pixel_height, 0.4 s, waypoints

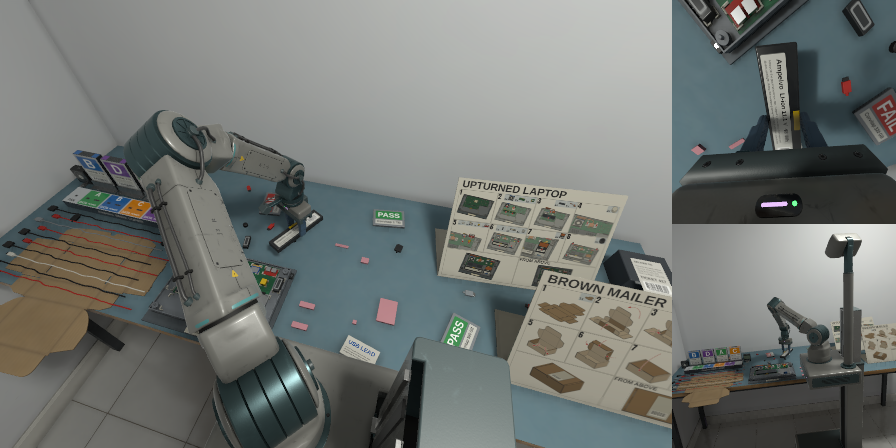R -124 740 635, 1 100 1, -72 0 70, 46. Base. Head -74 49. Camera 814, 0 75 66, 100 0 0

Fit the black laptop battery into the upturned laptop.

R258252076499556501490 B500500500
